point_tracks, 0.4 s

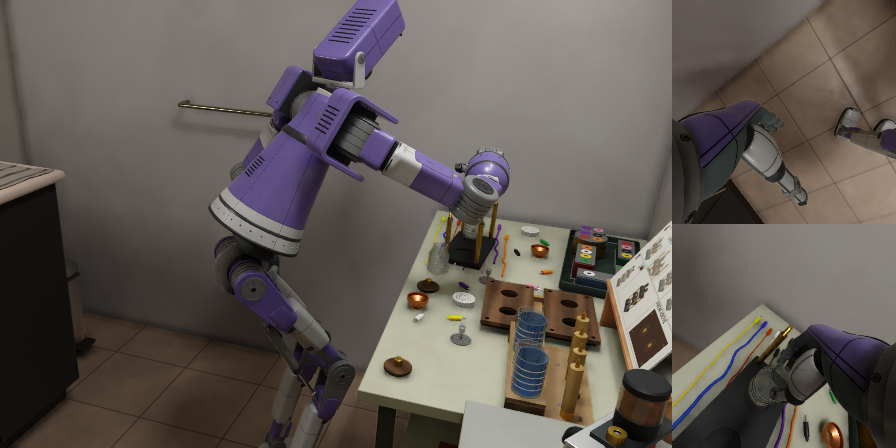R 429 -38 1891, -5 93 37, 24 -35 91, 34, tips 15 21 124, 24 70 126, 6 69 125, -10 43 56. L -248 239 2162, -28 82 -50, -4 -53 -85, 96, tips 15 12 123, 21 -106 124, 4 -106 125, -13 -107 122. Base. Camera 1512, 5 -93 -37
0: (480.2, 173.1, 1.847)
1: (474.6, 213.5, 1.866)
2: (475.1, 207.8, 1.915)
3: (0.015, 0.021, 0.124)
4: (0.024, 0.070, 0.126)
5: (0.006, 0.069, 0.125)
6: (-0.010, 0.043, 0.056)
10: (275.4, 262.1, 2.222)
11: (261.9, 284.0, 2.113)
12: (266.4, 298.3, 2.211)
13: (0.015, 0.012, 0.123)
14: (0.021, -0.106, 0.124)
15: (0.004, -0.106, 0.125)
16: (-0.013, -0.107, 0.122)
base: (0.000, 0.000, 0.000)

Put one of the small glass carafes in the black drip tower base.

0: (481.9, 173.6, 1.840)
1: (475.8, 213.3, 1.867)
2: (476.2, 209.1, 1.902)
3: (0.017, 0.042, 0.119)
4: (0.022, 0.058, 0.123)
5: (0.006, 0.060, 0.122)
6: (-0.010, 0.042, 0.056)
base: (0.000, 0.000, -0.001)
